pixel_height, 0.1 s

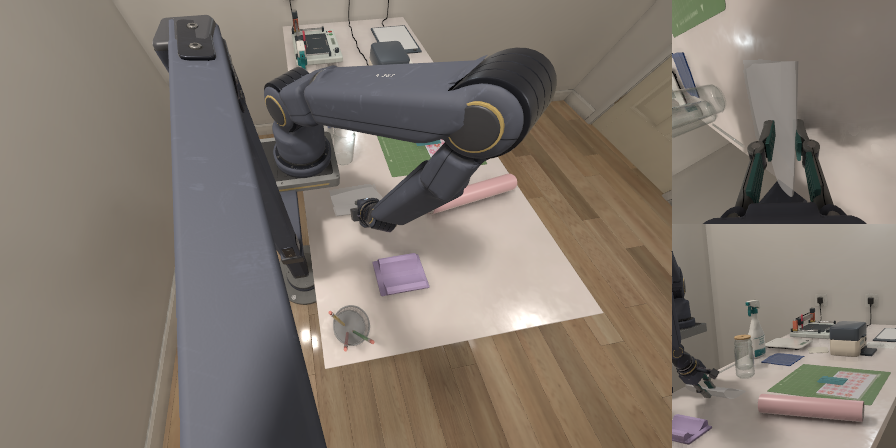R 76 602 372, -11 79 60, 14 61 -78, 23. Camera 637, 0 89 47, 100 0 0

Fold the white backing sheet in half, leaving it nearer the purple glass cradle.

R361207052498500500511
